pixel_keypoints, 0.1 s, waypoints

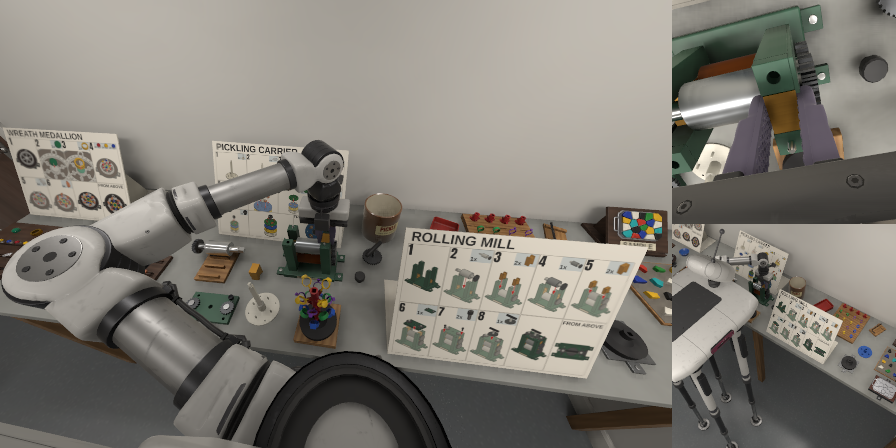R -26 37 585, 0 69 72, 99 9 -9, 20. Base. Head 9 46. Camera 1457, 0 -70 -72

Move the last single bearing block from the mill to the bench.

R487442429485501438493502441 B500500500 E499500
